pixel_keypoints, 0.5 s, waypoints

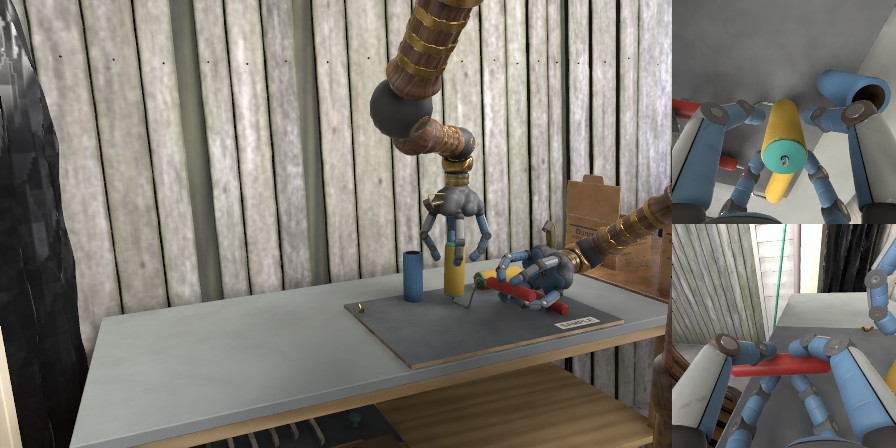R 399 146 1166, -86 25 -44, -22 60 77, 33, tips 0 -26 177, 26 -3 177, -2 26 177, -26 5 177. L 307 78 1311, 2 98 20, -100 0 9, 71, tips 0 45 179, 46 0 179, 0 -46 179, -45 0 179. Base. Camera 491, -4 -98 -20

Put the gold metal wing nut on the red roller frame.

R706570499675587504668599494t497517491i478517488m517477486r525481485 L618441490601511491634510491t500498500i497500500m500503500r502500500 B500500500
